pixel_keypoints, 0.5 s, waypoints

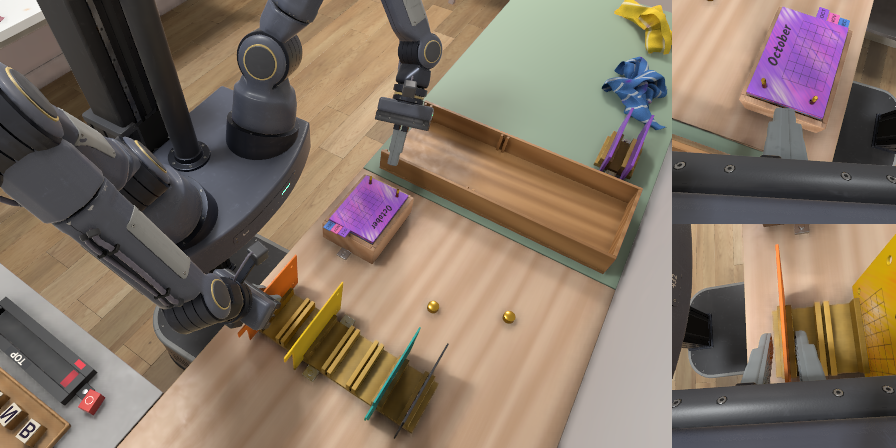R -122 128 860, 28 10 95, 83 48 -30, 22. L 122 -137 1028, -21 95 24, -95 -26 19, 0. Base. Camera 849, 0 -60 -80

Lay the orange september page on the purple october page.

R398609496426600492435609500 L570318500551400501562405499 B500500500
